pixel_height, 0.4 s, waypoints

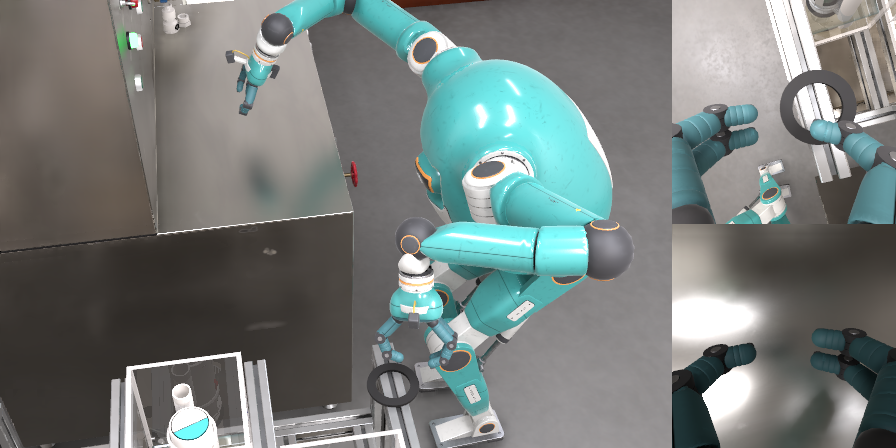R -237 1251 1753, -42 90 10, -2 -12 99, 46, tips 0 -32 130, 12 31 131, -12 31 131. L 132 1240 948, 2 91 -42, -98 10 16, 44, tips 0 31 129, 12 -30 131, -12 -30 131. Camera 1349, 0 69 72, 100 1 0

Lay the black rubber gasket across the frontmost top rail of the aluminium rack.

R241100098500500500499t500500500i500501500m500500500 L419328153501500499502t500501500i500499500m500499500
